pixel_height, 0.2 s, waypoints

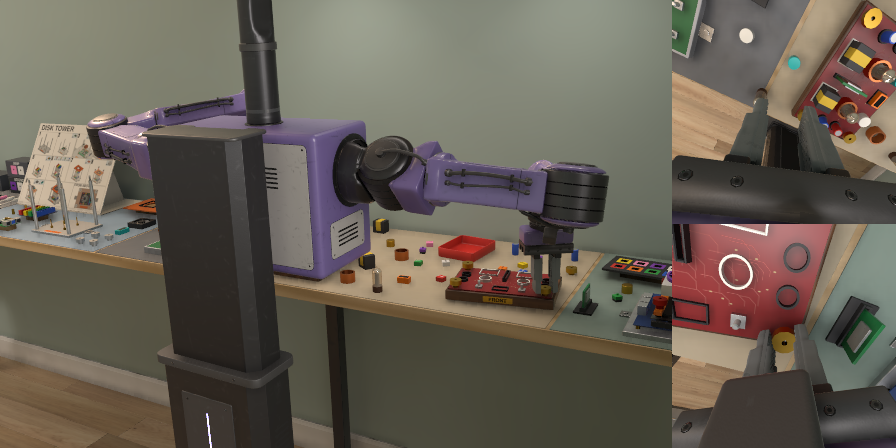R 389 551 1393, 1 100 0, 100 -1 0, 22. L -204 417 1758, 0 100 0, 97 0 -23, 32. Base. Camera 600, -1 28 96, 100 5 0

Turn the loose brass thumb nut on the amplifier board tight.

R544284049502624500478 L260192183 B500500500
